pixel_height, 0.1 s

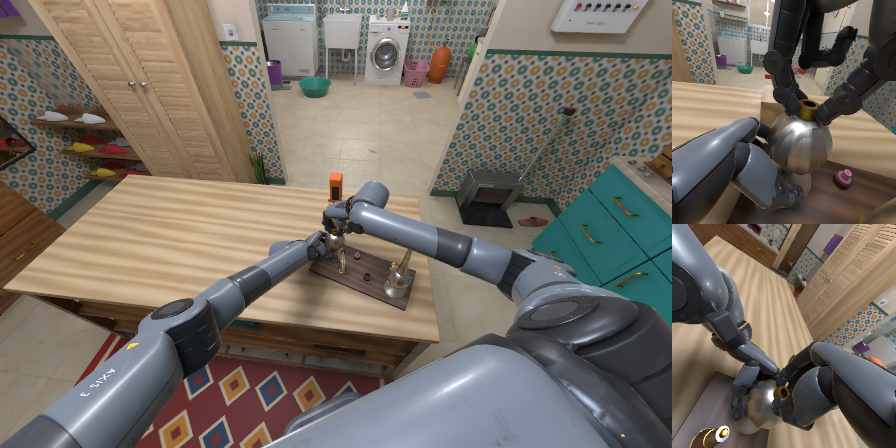R -2 603 494, 0 100 0, -77 0 64, 11, tips 18 34 122, 25 62 123, 6 61 123, -13 41 62. L -11 711 496, 69 73 1, 8 -6 -99, 26, tips 20 -17 124, 26 -75 125, 6 -44 70, -13 -41 62. Base. Camera 738, 0 75 66, 100 0 0

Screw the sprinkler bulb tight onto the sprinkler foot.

R334230134500507500489t503526489i499489497m500489496r500500497 L331252014497500502485t497490499i499507499m500500500r500500501 B500500500
